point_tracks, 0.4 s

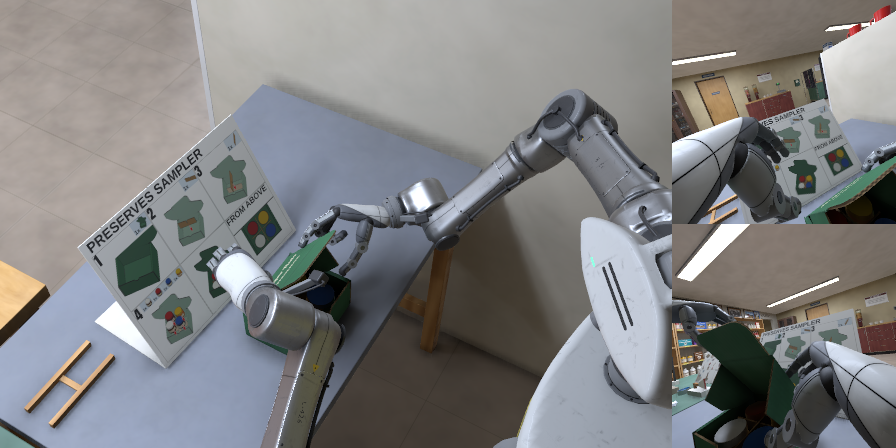R -21 62 1572, -57 82 -3, -82 -57 -9, 52, tips 11 5 134, 17 100 135, 7 47 80, -11 43 71. L -146 90 1393, 1 19 98, 71 69 -14, 57, tips 13 -14 134, 25 -88 136, 6 -87 135, -11 -88 131. Base. Camera 1354, 0 -66 -76
0: (359.4, 204.0, 1.576)
1: (339.6, 265.4, 1.575)
2: (309.1, 244.4, 1.569)
3: (0.011, 0.005, 0.134)
4: (0.017, 0.100, 0.135)
5: (0.007, 0.047, 0.080)
6: (-0.011, 0.043, 0.071)
10: (241.6, 265.9, 1.275)
11: (265.9, 291.2, 1.387)
12: (234.6, 260.1, 1.398)
13: (0.013, -0.014, 0.134)
14: (0.025, -0.088, 0.136)
15: (0.006, -0.087, 0.135)
16: (-0.011, -0.088, 0.131)
base: (0.000, 0.000, 0.000)

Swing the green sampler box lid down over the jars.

0: (357.7, 210.3, 1.579)
1: (334.5, 270.0, 1.575)
2: (306.4, 248.7, 1.571)
3: (0.011, 0.006, 0.134)
4: (0.016, 0.093, 0.136)
10: (286.3, 215.5, 1.309)
11: (296.9, 252.9, 1.417)
12: (263.4, 224.9, 1.425)
13: (0.013, -0.015, 0.134)
base: (0.000, 0.000, -0.001)
